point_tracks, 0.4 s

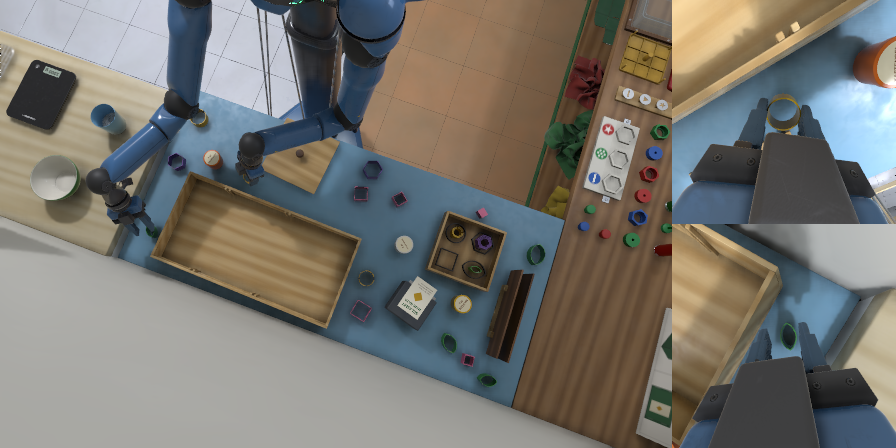R -624 15 1302, 16 60 78, -95 31 -4, 39. L -292 -163 1360, -23 27 94, -49 -86 13, 43. Base. Camera 1371, 0 -15 -99
0: (121.4, 203.9, 1.208)
1: (151.5, 224.7, 1.303)
2: (133.7, 230.3, 1.301)
10: (249.9, 160.1, 1.247)
11: (244.6, 167.0, 1.364)
12: (253.2, 182.9, 1.355)
base: (0.000, 0.000, 0.000)

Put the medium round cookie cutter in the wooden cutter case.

0: (121.5, 203.9, 1.208)
1: (151.6, 224.7, 1.303)
2: (133.8, 230.3, 1.301)
10: (267.9, 166.2, 1.199)
11: (261.0, 176.2, 1.313)
12: (271.1, 188.5, 1.307)
